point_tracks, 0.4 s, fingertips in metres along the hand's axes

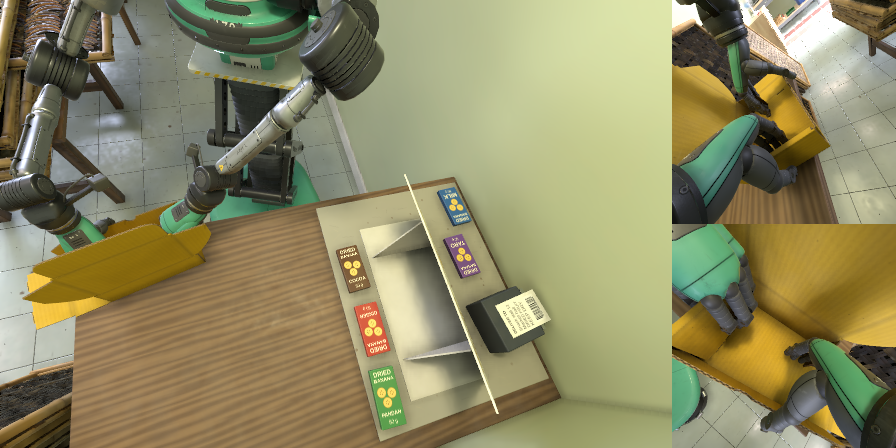R -503 48 716, -16 7 98, 42 91 1, 96, tips 15 -10 123, 21 105 124, 5 106 125, -12 107 121, -32 104 102. L -361 16 749, -14 41 90, 87 -38 31, 33, tips 15 -25 124, 21 -73 125, 4 -74 125, -12 -73 121, -28 -72 109. Base. Camera 1606, 12 -41 -91
0: (87.0, 243.4, 0.598)
1: (108.9, 220.9, 0.716)
2: (130.1, 265.9, 0.717)
3 thumb: (0.015, -0.010, 0.123)
4 index: (0.021, 0.105, 0.124)
5 middle: (0.005, 0.106, 0.125)
6 ring: (-0.012, 0.107, 0.121)
7 little: (-0.032, 0.104, 0.102)
10: (170.4, 207.2, 0.641)
11: (198.2, 225.6, 0.757)
12: (176.1, 234.0, 0.740)
13 thumb: (0.015, -0.025, 0.124)
14 index: (0.021, -0.073, 0.125)
15 middle: (0.004, -0.074, 0.125)
16 ring: (-0.012, -0.073, 0.121)
17 little: (-0.028, -0.072, 0.109)
base: (0.000, 0.000, 0.000)

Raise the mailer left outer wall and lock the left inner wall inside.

0: (89.6, 247.0, 0.605)
1: (110.5, 222.3, 0.721)
2: (132.7, 266.7, 0.726)
3 thumb: (0.015, -0.008, 0.123)
4 index: (0.021, 0.106, 0.124)
5 middle: (0.004, 0.114, 0.124)
6 ring: (-0.016, 0.108, 0.121)
7 little: (-0.021, 0.105, 0.101)
10: (168.1, 208.0, 0.636)
11: (197.4, 225.7, 0.752)
12: (178.1, 233.6, 0.739)
13 thumb: (0.015, -0.028, 0.123)
14 index: (0.021, -0.069, 0.125)
15 middle: (0.004, -0.072, 0.125)
17 little: (-0.028, -0.070, 0.109)
